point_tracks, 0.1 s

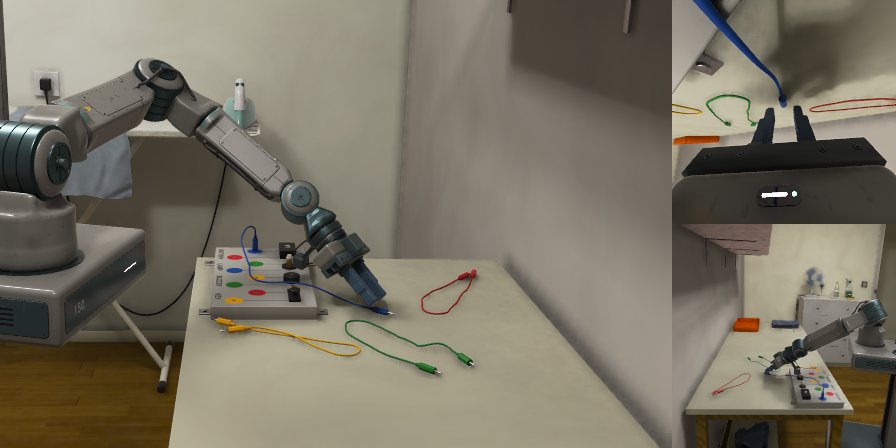R 70 131 1665, 62 77 -17, 49 -20 85, 26. Camera 605, 4 -96 -27
0: (332.8, 244.0, 1.686)
1: (367.4, 297.8, 1.645)
2: (378.7, 291.0, 1.685)

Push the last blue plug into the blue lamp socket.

0: (334.1, 250.4, 1.686)
1: (368.7, 304.3, 1.646)
2: (380.1, 297.3, 1.686)
